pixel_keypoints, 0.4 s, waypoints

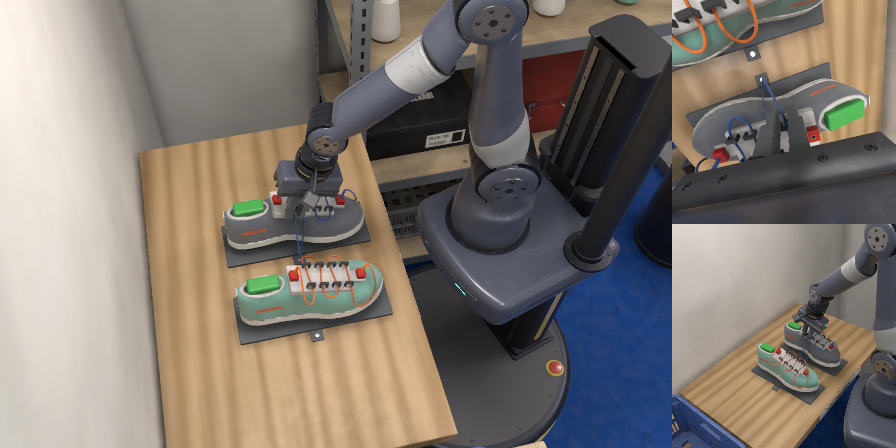R -76 -23 1358, -28 59 75, -93 1 -36, 12. Base. Camera 1239, 0 -56 -83

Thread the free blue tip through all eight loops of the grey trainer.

R478412492471475493451475491 B501499500
